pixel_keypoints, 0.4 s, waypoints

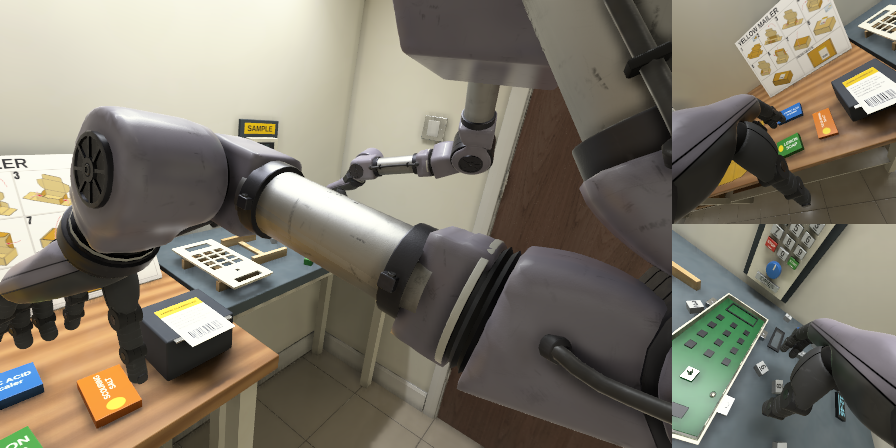R -10 -35 1189, -13 94 33, -73 -31 61, 76, tips 15 1 124, 25 93 125, 5 92 125, -11 40 66, -27 38 59. L -234 119 348, -13 94 32, 89 26 -37, 96, tips 15 12 123, 26 -105 124, 5 -106 125, -16 -106 122, -40 -102 103. Base. Camera 443, 13 -94 -32

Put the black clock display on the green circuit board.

R501431499508491497485476502t500500500i500500500m500500500r500500500l500500500 L249509500 B500485500
